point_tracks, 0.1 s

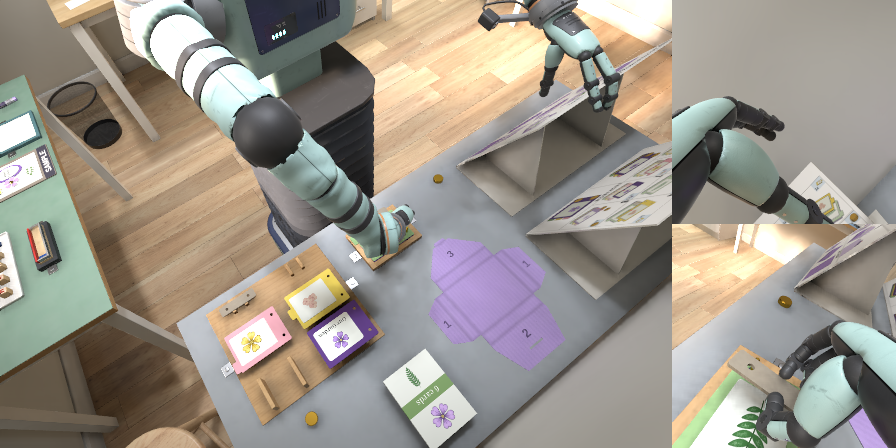R 130 -2 886, -11 22 97, 83 -52 21, 9, tips 15 24 91, 15 53 93, 5 37 53. L 351 -190 570, 27 78 57, -36 -47 81, 81, tips 13 10 103, 18 -89 104, 3 -89 105. Base. Camera 819, -9 -50 -86
0: (405.9, 208.9, 0.770)
1: (385.9, 225.4, 0.883)
2: (395.8, 218.9, 0.889)
3: (0.015, 0.024, 0.091)
4: (0.015, 0.053, 0.093)
5: (0.005, 0.037, 0.053)
10: (577.1, 8.1, 0.501)
11: (542.9, 89.7, 0.610)
12: (600.6, 103.3, 0.529)
13: (0.013, 0.010, 0.103)
14: (0.018, -0.089, 0.104)
15: (0.003, -0.089, 0.105)
base: (0.000, 0.000, 0.000)

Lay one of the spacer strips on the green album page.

0: (407.2, 208.5, 0.771)
1: (388.3, 224.2, 0.885)
2: (395.1, 219.6, 0.889)
3: (0.015, 0.027, 0.089)
4: (0.016, 0.046, 0.089)
5: (0.005, 0.038, 0.052)
10: (577.2, 7.9, 0.501)
11: (543.0, 89.7, 0.610)
12: (600.8, 103.2, 0.529)
